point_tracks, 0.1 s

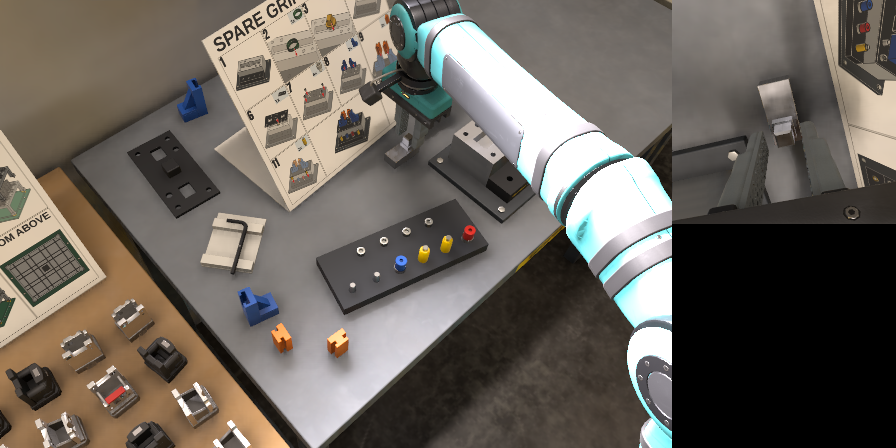R 124 -152 1018, 0 54 84, -65 -64 41, 28. Camera 823, 0 -54 -84
0: (416.7, 79.8, 0.917)
1: (418.9, 141.1, 1.008)
2: (398.6, 124.5, 1.028)

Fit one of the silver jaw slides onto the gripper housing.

0: (415.8, 84.4, 0.925)
1: (418.1, 144.8, 1.016)
2: (398.0, 128.2, 1.036)
